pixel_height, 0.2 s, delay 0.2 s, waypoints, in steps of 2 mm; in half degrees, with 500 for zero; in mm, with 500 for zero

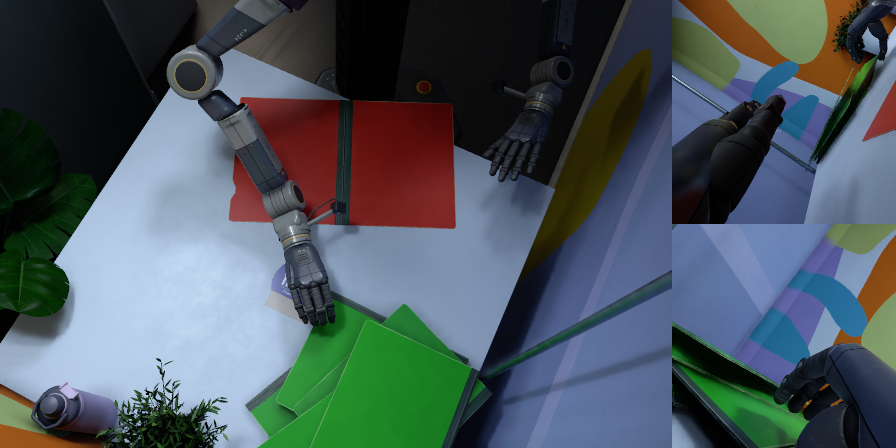R -19 1299 281, 23 64 -73, 19 -77 -61, 40, tips 15 19 124, 21 74 126, 4 75 125, -13 75 122, -28 77 109. L 370 1286 565, -9 62 -78, 53 69 49, 29, tips 55 -104 74, 26 -143 97, 4 -153 102, -18 -145 97, -40 -123 85. Camera 2089, 0 94 34, 100 0 0

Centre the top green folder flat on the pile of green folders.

R326304395500500500499t500501500i500500500m500500500r500500500l500500500 L511175402500500500499t500500500i500500501m500500500r501500500l499501500
